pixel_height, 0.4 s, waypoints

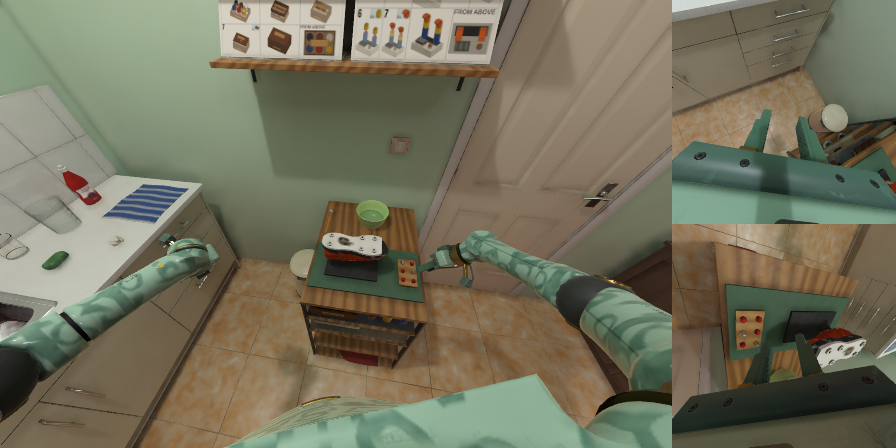R 319 677 448, -45 86 22, -87 -38 -30, 32. L -425 584 397, -43 79 44, 71 -1 70, 36. Base. Head -10 45. Camera 908, 0 71 70, 100 0 0

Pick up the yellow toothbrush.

R425267231500500500500 L198265322500500500500 B523541466
